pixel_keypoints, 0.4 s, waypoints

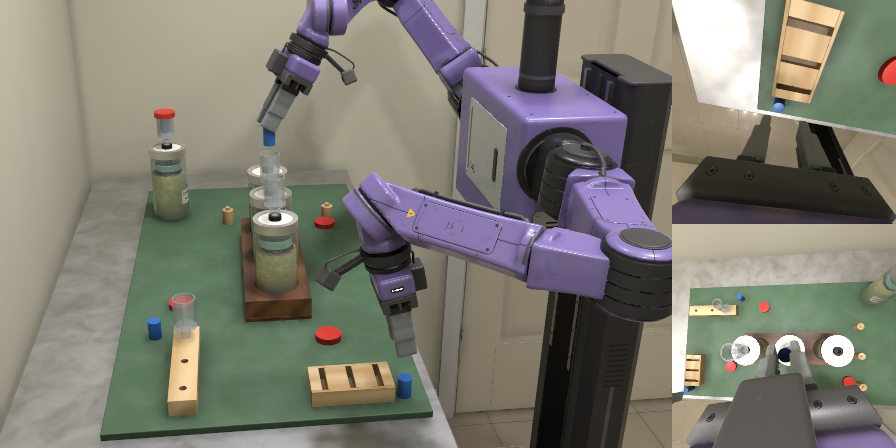R -116 -178 1458, -49 85 21, -30 -39 87, 20. L 94 163 1204, 19 89 42, -14 -40 90, 37. Base. Camera 735, 1 -92 -40

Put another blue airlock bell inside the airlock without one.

R465252500434350502429341499 L556584498567676498575709498 B500500500
